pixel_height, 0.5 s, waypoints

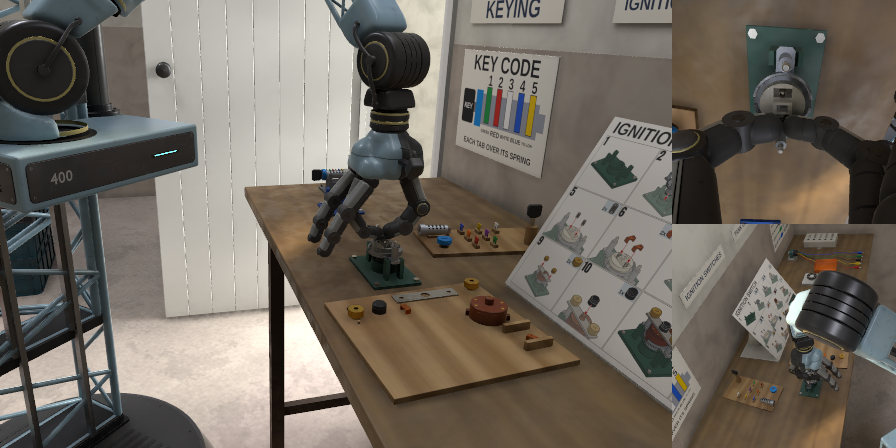R 85 318 854, 0 100 0, -95 0 -30, 0, tips 0 -13 158, 30 106 171, 0 9 160, -30 105 170. Camera 376, 1 33 94, 100 -3 0

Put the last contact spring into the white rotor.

R381232065t500503499i500500500m500495497r500500500
